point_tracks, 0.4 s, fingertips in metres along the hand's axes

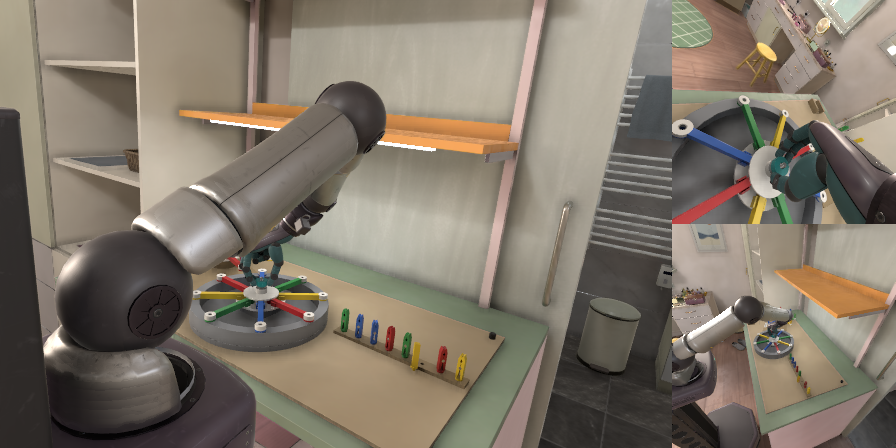R -169 126 974, -10 94 33, -99 -9 -5, 20, tips 16 27 124, 24 62 125, 6 62 125, -10 43 56, -22 42 51. Base. Camera 483, 8 -96 -26
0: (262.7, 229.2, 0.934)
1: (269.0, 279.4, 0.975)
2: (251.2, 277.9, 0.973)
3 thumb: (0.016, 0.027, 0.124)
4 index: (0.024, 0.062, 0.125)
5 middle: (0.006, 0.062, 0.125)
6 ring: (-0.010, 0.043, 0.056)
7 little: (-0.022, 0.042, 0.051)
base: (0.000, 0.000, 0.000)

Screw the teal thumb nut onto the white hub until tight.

0: (262.6, 229.5, 0.935)
1: (264.9, 280.2, 0.971)
2: (255.5, 277.8, 0.977)
3 thumb: (0.018, 0.063, 0.109)
4 index: (0.021, 0.046, 0.119)
5 middle: (0.005, 0.043, 0.115)
6 ring: (-0.010, 0.043, 0.057)
7 little: (-0.021, 0.041, 0.052)
